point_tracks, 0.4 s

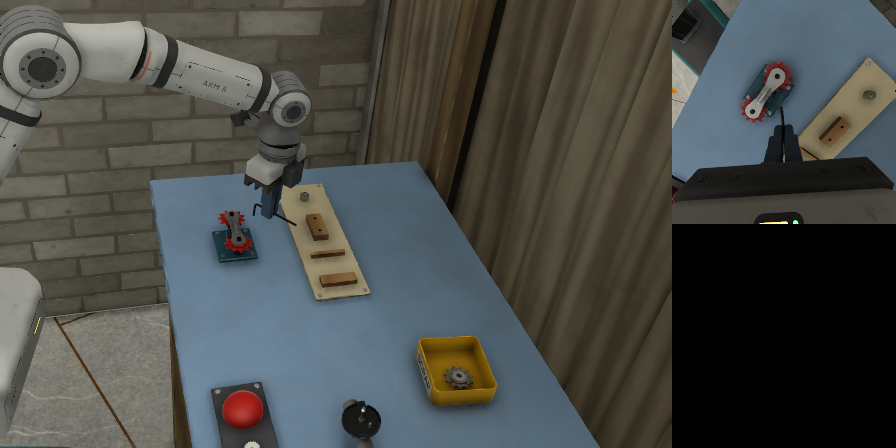R -116 -26 1339, -17 76 63, 52 -47 71, 3. Camera 910, 11 -78 -61
0: (276.6, 152.1, 1.264)
1: (264.6, 211.1, 1.331)
2: (272.3, 205.1, 1.347)

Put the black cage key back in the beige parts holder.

0: (311.2, 152.6, 1.283)
1: (300.7, 215.9, 1.337)
2: (297.4, 209.8, 1.353)
